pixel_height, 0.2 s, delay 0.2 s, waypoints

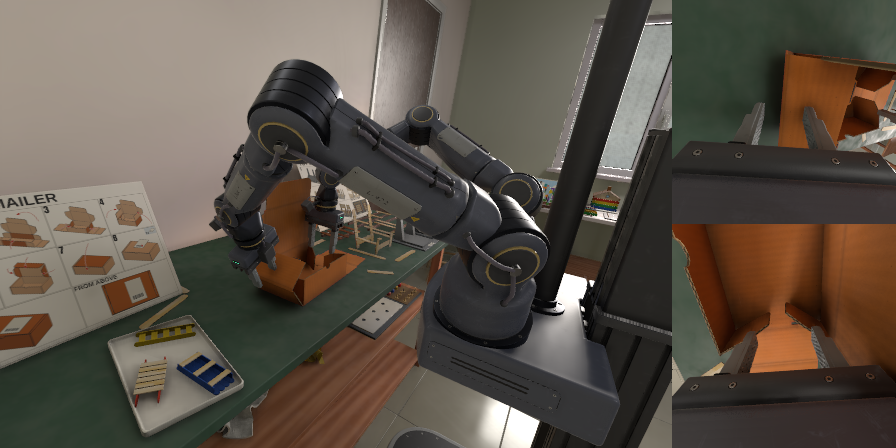R -12 381 957, -2 100 2, -86 -2 51, 65. L -141 375 730, 16 88 45, 45 -47 76, 47. Base. Camera 461, 3 30 95, 100 -9 0

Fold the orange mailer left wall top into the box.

R321248070498499498499 L278265088495497508501 B500500500
